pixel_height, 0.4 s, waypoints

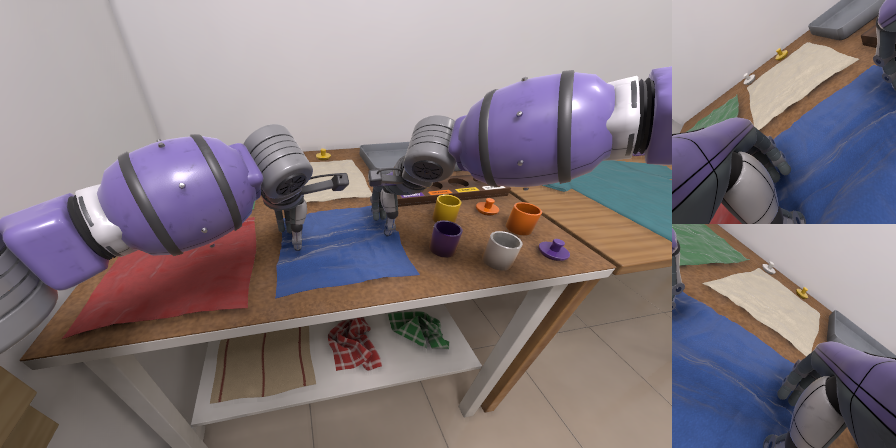R 100 330 470, 0 100 1, -20 -1 98, 41, tips 15 19 124, 21 75 125, 4 76 125, -12 76 122. L -79 330 426, 0 100 -1, 20 -1 -98, 42, tips 15 -18 124, 21 -75 125, 4 -75 125, -12 -76 122. Base. Head -12 35. Camera 365, 0 58 81, 100 0 0

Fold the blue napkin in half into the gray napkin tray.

R382225024500500500501t500500500i500500500m500499500r500500500 L296238024500500500499t500501500i500501500m500501500r500500500
